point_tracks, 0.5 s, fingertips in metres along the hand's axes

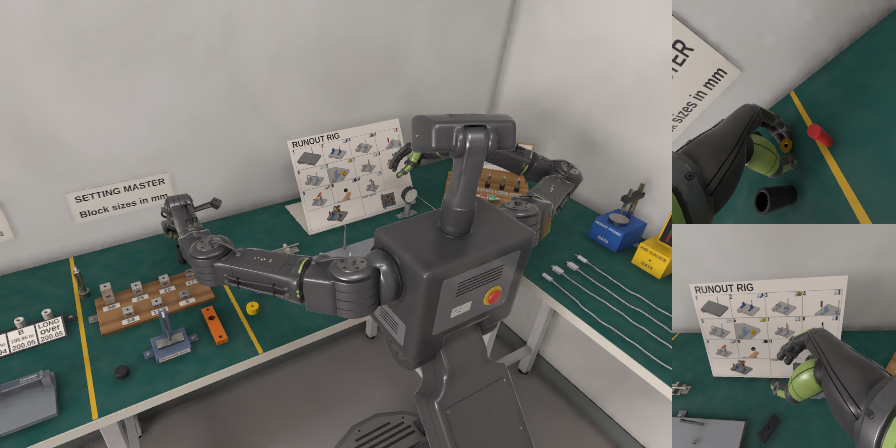R 187 -166 1443, -64 72 29, -26 -55 79, 32, tips 15 23 124, 24 70 126, 6 70 125, -10 40 66, -21 39 60. L -453 61 1419, -3 83 56, 49 50 -72, 24, tips 15 -26 124, 24 -65 125, 6 -65 125, -10 -40 66, -22 -39 59. Base. Camera 882, 2 -82 -57
0: (422.9, 139.2, 1.408)
1: (399.1, 173.1, 1.422)
2: (392.9, 165.3, 1.464)
3 thumb: (0.015, 0.023, 0.124)
4 index: (0.024, 0.070, 0.126)
5 middle: (0.006, 0.070, 0.125)
6 ring: (-0.010, 0.040, 0.066)
7 little: (-0.021, 0.039, 0.060)
10: (178.9, 209.7, 1.352)
11: (187.2, 247.1, 1.403)
12: (183.4, 239.4, 1.435)
13 thumb: (0.015, -0.026, 0.124)
14 index: (0.024, -0.065, 0.125)
15 middle: (0.006, -0.065, 0.125)
16 ring: (-0.010, -0.040, 0.066)
17 little: (-0.022, -0.039, 0.059)
base: (0.000, 0.000, 0.000)

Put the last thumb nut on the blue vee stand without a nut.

0: (422.8, 139.2, 1.409)
1: (399.0, 173.1, 1.422)
2: (392.9, 165.3, 1.464)
4 index: (0.023, 0.070, 0.125)
6 ring: (-0.010, 0.040, 0.065)
7 little: (-0.022, 0.039, 0.059)
10: (178.9, 209.7, 1.352)
11: (186.2, 245.2, 1.411)
12: (184.3, 241.1, 1.427)
13 thumb: (0.015, -0.031, 0.124)
14 index: (0.024, -0.059, 0.125)
15 middle: (0.006, -0.060, 0.125)
17 little: (-0.021, -0.039, 0.059)
